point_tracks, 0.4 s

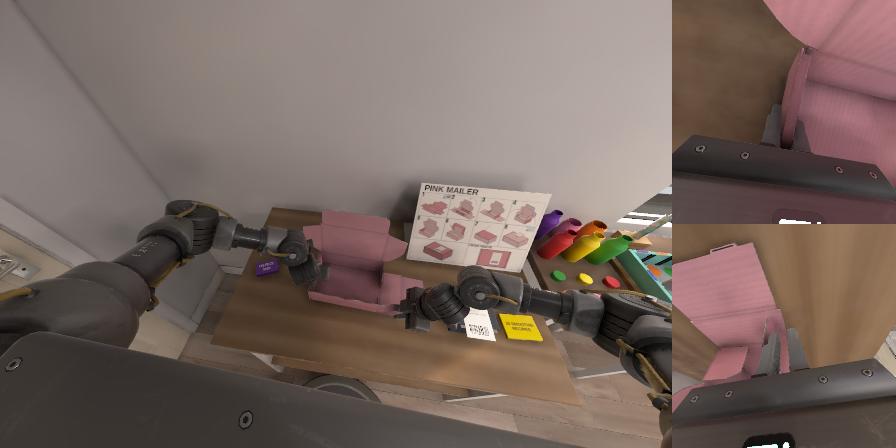R 197 281 705, -31 45 84, -19 83 -52, 12. L -69 178 823, 9 25 96, 98 15 -13, 9. Base. Camera 768, 0 -65 -76
0: (422.0, 307.1, 0.605)
1: (397.9, 307.0, 0.714)
2: (397.4, 317.6, 0.697)
10: (309.8, 269.7, 0.707)
11: (320.1, 272.1, 0.821)
12: (312.4, 270.7, 0.824)
base: (0.000, 0.000, 0.000)

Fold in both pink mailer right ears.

0: (406.5, 282.5, 0.658)
1: (386.0, 288.8, 0.762)
2: (385.4, 298.2, 0.743)
10: (309.7, 270.5, 0.709)
11: (318.7, 272.1, 0.823)
12: (313.5, 271.2, 0.826)
